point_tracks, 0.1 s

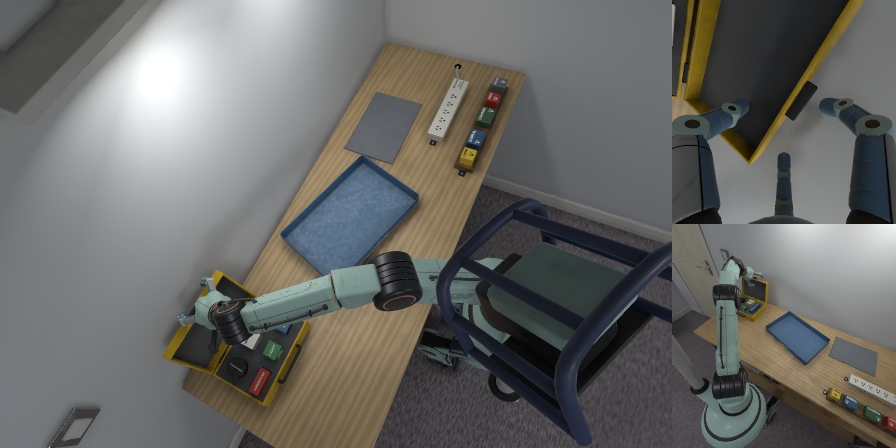R -356 214 1040, -56 2 83, -70 -56 -45, 90, tips 0 -53 147, 46 26 147, -46 26 147. Base. Camera 2085, -14 -42 -90
0: (215.3, 310.6, 0.941)
1: (218.9, 312.3, 1.065)
2: (183.9, 293.3, 1.016)
3: (0.000, -0.053, 0.147)
4: (0.046, 0.026, 0.147)
5: (-0.046, 0.026, 0.147)
base: (0.000, 0.000, 0.000)

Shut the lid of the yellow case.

0: (213.3, 309.3, 0.947)
1: (217.2, 311.2, 1.072)
2: (182.3, 292.2, 1.022)
4: (0.045, 0.026, 0.147)
